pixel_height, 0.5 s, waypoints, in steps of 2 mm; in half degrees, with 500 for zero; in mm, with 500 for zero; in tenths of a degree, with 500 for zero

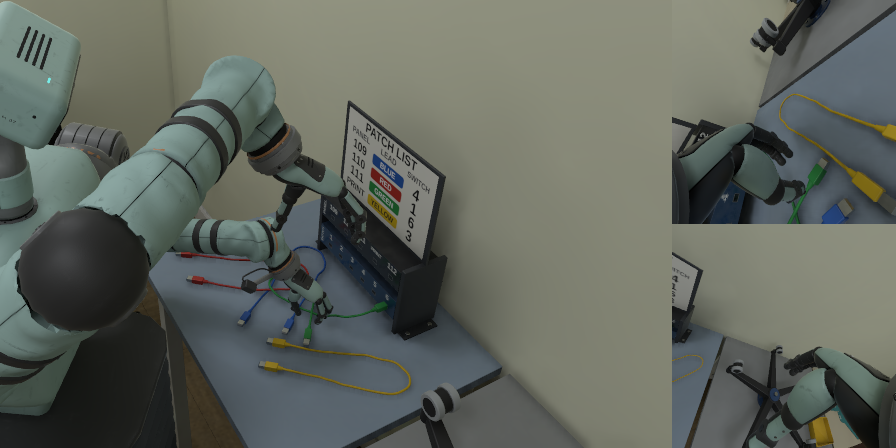R 14 515 662, 0 100 0, 100 0 -4, 81, tips 13 -10 103, 18 89 104, 3 90 105. L 18 976 970, 4 99 14, -95 0 30, 30, tips 12 -18 105, 20 -61 106, 5 -61 106. Base. Camera 1824, 5 61 79, 100 -8 0

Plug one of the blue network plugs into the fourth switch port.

R315227654 L303309426503594498501t500500500m500500500 B500500500
